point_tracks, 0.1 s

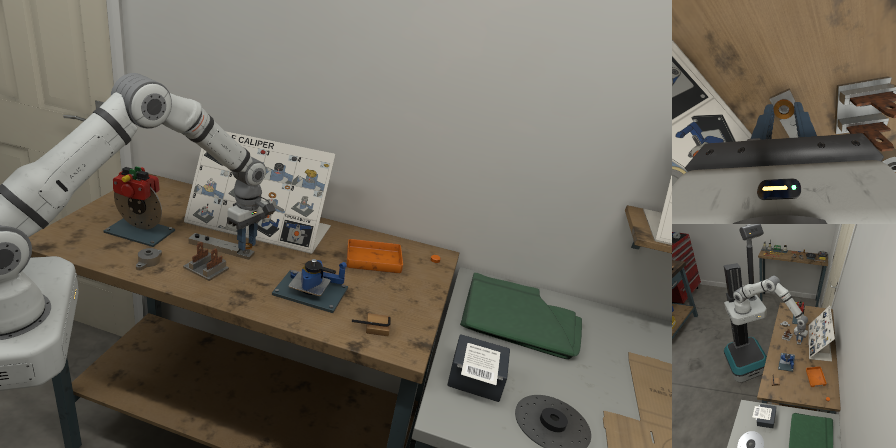R -252 54 1561, -10 87 47, -62 32 -72, 29. Base. Camera 852, 10 -88 -47
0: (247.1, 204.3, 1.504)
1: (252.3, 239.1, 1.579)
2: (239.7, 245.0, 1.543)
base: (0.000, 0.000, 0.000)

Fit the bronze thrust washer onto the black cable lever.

0: (252.1, 197.2, 1.481)
1: (253.4, 234.6, 1.545)
2: (248.1, 237.0, 1.530)
